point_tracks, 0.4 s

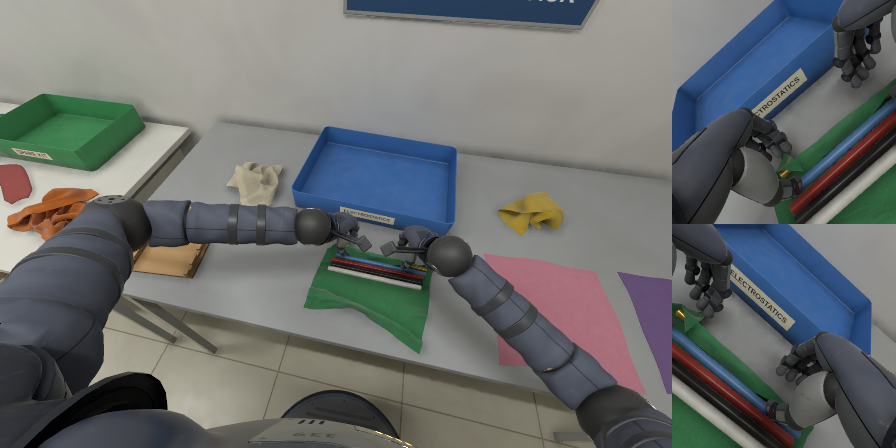R 173 81 694, -9 57 82, 6 -81 58, 31, tips 15 22 125, 21 68 125, 4 69 125, -12 69 122, -28 71 109. L 31 55 721, 9 62 78, -45 72 -52, 32, tips 15 -22 125, 21 -69 126, 4 -69 126, -13 -69 122, -28 -71 109. Base. Head 10 52. Camera 642, 0 -61 -79
0: (418.6, 228.7, 0.596)
1: (403.7, 263.7, 0.680)
2: (402.0, 246.0, 0.709)
3: (0.015, 0.022, 0.125)
4: (0.021, 0.068, 0.125)
5: (0.004, 0.069, 0.125)
6: (-0.012, 0.069, 0.122)
7: (-0.028, 0.071, 0.109)
10: (343.6, 214.5, 0.627)
11: (342.5, 251.3, 0.707)
12: (350.8, 236.4, 0.734)
13: (0.015, -0.022, 0.125)
14: (0.021, -0.069, 0.126)
15: (0.004, -0.069, 0.126)
16: (-0.013, -0.069, 0.122)
17: (-0.028, -0.071, 0.109)
base: (0.000, 0.000, 0.000)
head: (0.175, 0.909)

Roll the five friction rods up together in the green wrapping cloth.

0: (417.6, 227.0, 0.600)
1: (402.7, 260.7, 0.686)
2: (401.3, 245.5, 0.711)
3: (0.015, 0.029, 0.123)
4: (0.021, 0.065, 0.125)
5: (0.004, 0.067, 0.125)
7: (-0.028, 0.070, 0.109)
10: (345.4, 212.6, 0.633)
11: (344.7, 248.3, 0.714)
12: (351.8, 235.4, 0.738)
13: (0.015, -0.026, 0.125)
14: (0.022, -0.067, 0.126)
15: (0.004, -0.066, 0.125)
16: (-0.013, -0.068, 0.122)
head: (0.177, 0.909)
